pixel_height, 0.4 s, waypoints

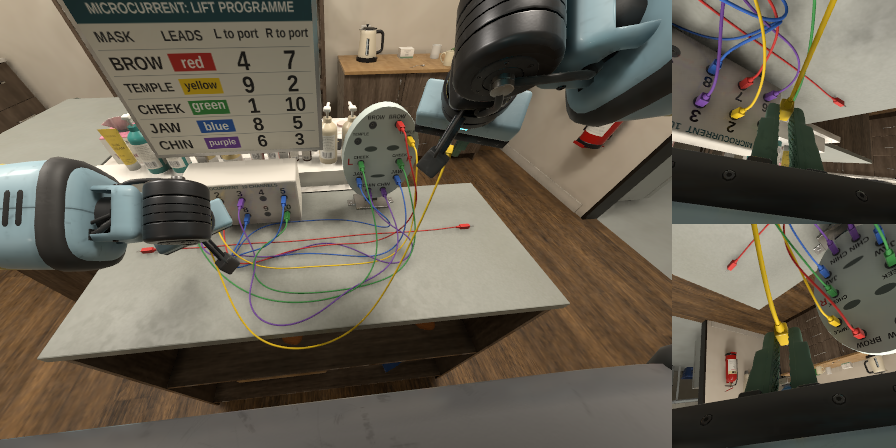R 188 188 351, 28 76 59, -90 0 43, 11. L -275 356 309, -40 76 51, -80 -1 -61, 11. Base. Camera 486, 0 73 68, 100 0 0

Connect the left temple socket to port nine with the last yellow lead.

R369125292500443499489 L254212107500557500489 B500500500
